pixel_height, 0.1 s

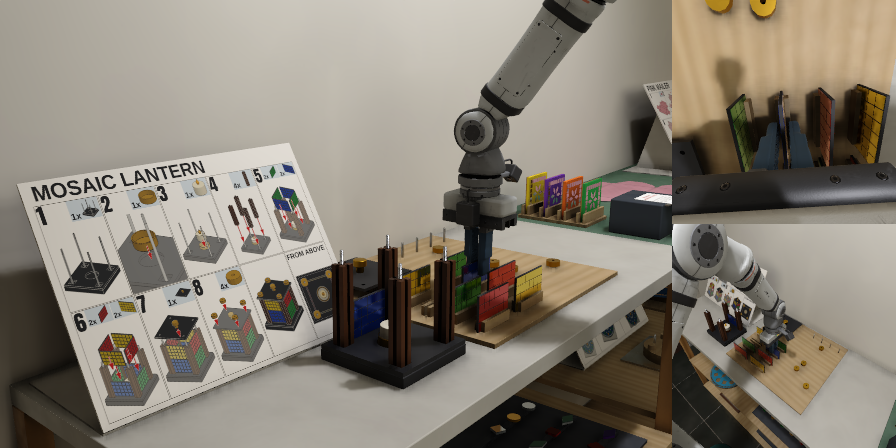R 224 370 1168, 0 100 0, 74 0 -67, 11. Camera 423, -1 24 97, 100 2 0

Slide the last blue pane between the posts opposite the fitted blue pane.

R477265052500500500489
